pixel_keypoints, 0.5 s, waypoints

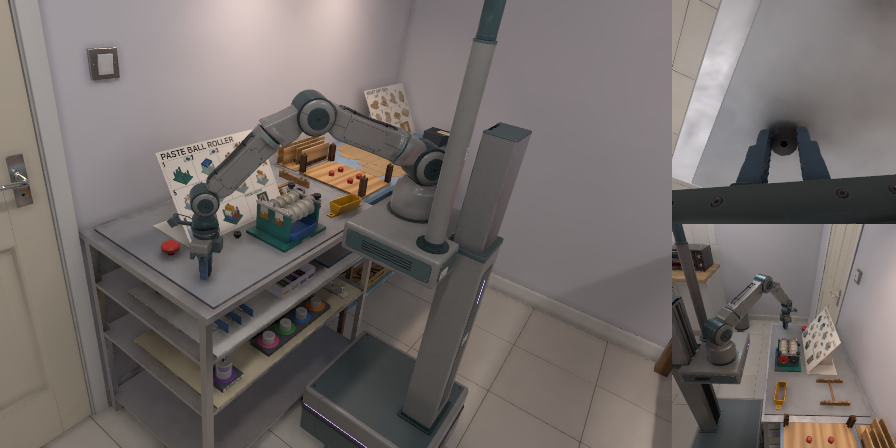R -361 133 1281, -12 87 48, 8 -47 88, 25. Base. Camera 804, 12 -87 -48

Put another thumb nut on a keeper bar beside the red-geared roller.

R369501489368562497371555481 B500500500
